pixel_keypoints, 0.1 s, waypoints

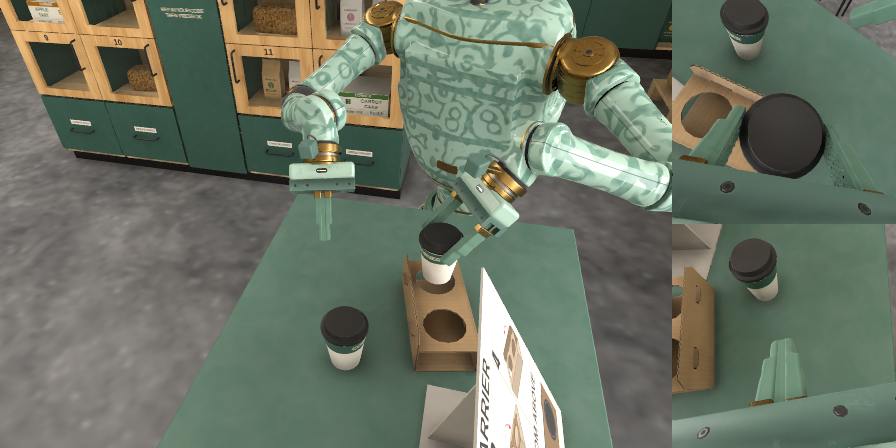R -21 17 826, 3 100 -5, -100 3 0, 0. L 171 28 785, -64 68 36, -22 -61 76, 73. Base. Camera 666, -3 -77 -63

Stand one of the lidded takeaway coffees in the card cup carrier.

R485411500495513500481513500 L653477534591528525608575539 B500500500
